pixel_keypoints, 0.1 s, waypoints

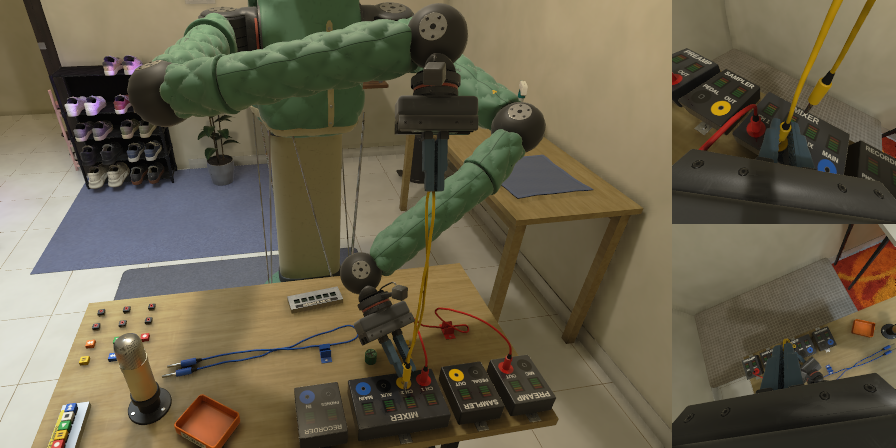R 142 -59 648, -1 100 3, -100 -1 0, 3. L 137 285 886, 41 87 -28, -87 27 -41, 13. Base. Camera 817, 1 -83 -56

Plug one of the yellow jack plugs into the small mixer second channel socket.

R598313499603438499591438499 L542629500564717503571710497 B500500500
